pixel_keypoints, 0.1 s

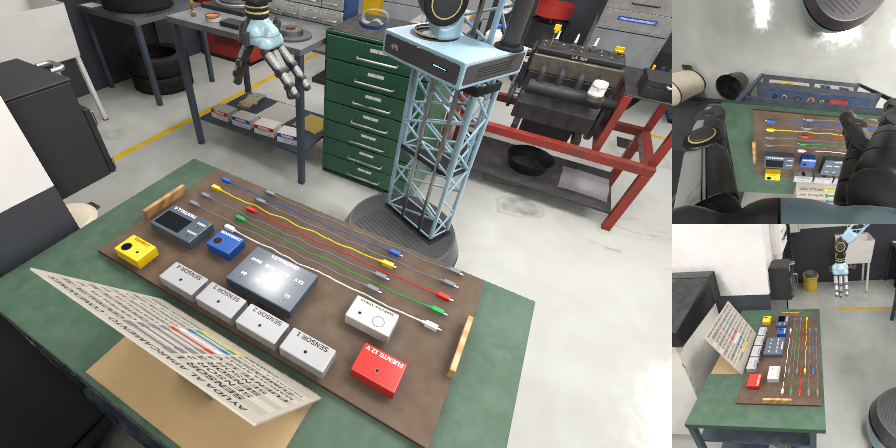R -208 -401 1052, -5 73 68, 89 34 -30, 152, tips 0 -93 176, 30 125 157, 0 90 178, -30 125 157. Base. Camera 704, 5 -73 -68

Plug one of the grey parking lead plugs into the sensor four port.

R424226497404282497454302498t500500500i500500500r500500500
